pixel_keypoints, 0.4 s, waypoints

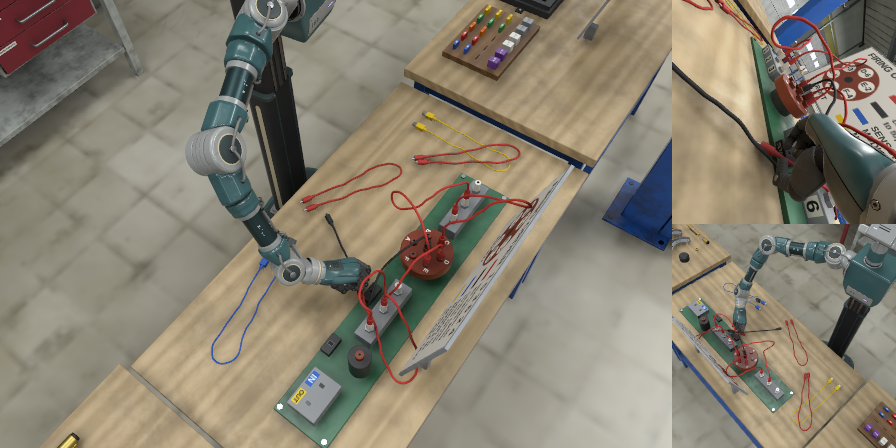R 57 159 1487, 43 62 66, 86 -50 -11, 5, tips 17 32 106, 18 62 107, 6 43 74, -10 40 67, -21 39 59. Base. Camera 2181, -5 -53 -85

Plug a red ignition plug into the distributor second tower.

R505558509t500499500i499500500m500500500r500500500l500500500 B500500500
